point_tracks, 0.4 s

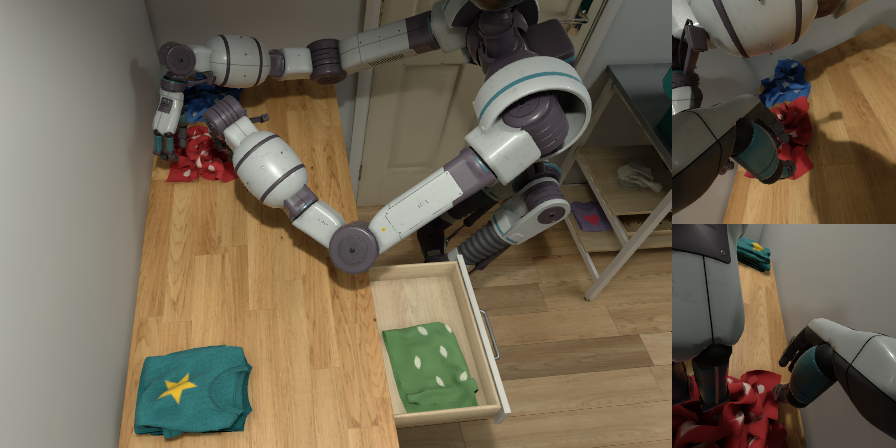R -453 -215 1543, -4 61 79, -35 74 -58, 34, tips 21 31 153, 30 85 155, 5 85 154. L -310 -211 1547, -4 61 79, 45 72 -53, 34, tips 22 -31 153, 30 -85 155, 6 -86 155. Base. Camera 2019, 5 -61 -79
0: (167.7, 115.6, 1.447)
1: (181.3, 141.6, 1.558)
2: (171.5, 154.0, 1.527)
3: (0.021, 0.031, 0.153)
4: (0.030, 0.085, 0.155)
5: (0.005, 0.085, 0.154)
10: (221.7, 117.1, 1.453)
11: (230.1, 155.4, 1.533)
12: (223.5, 143.2, 1.562)
13: (0.022, -0.031, 0.153)
14: (0.030, -0.085, 0.155)
15: (0.006, -0.086, 0.155)
base: (0.000, 0.000, 0.000)

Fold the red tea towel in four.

0: (168.7, 121.1, 1.461)
1: (181.7, 146.4, 1.572)
2: (171.9, 158.8, 1.541)
4: (0.030, 0.086, 0.154)
5: (0.005, 0.085, 0.155)
10: (222.7, 122.2, 1.467)
11: (230.3, 159.9, 1.547)
12: (223.8, 147.6, 1.576)
13: (0.022, -0.030, 0.154)
14: (0.030, -0.086, 0.155)
15: (0.006, -0.086, 0.154)
